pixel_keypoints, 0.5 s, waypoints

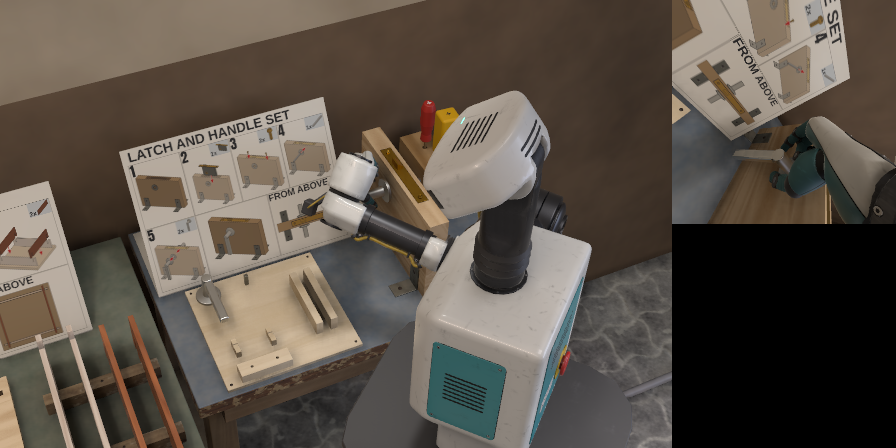R 62 -56 1976, 43 47 77, -38 -67 63, 20, tips 15 23 125, 15 71 126, 6 44 72, -10 40 62, -22 40 58. Base. Camera 1498, 0 -71 -71

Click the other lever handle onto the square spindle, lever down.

R503396489533454489524432491t500498500i500503500m500500502r500500503l501499502 B500500500
